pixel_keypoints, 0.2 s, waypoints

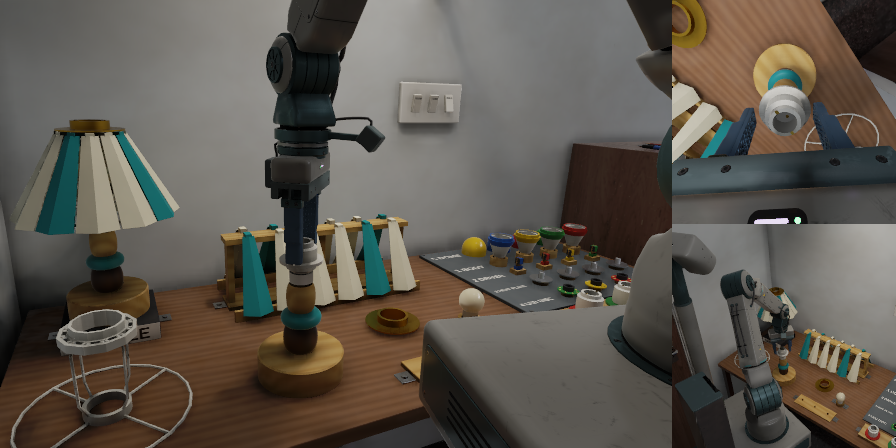R -44 29 609, -3 96 27, -20 26 -95, 61. Base. Camera 1157, 2 -96 -26

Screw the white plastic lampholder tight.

R466395500458518498473546502 B500500500
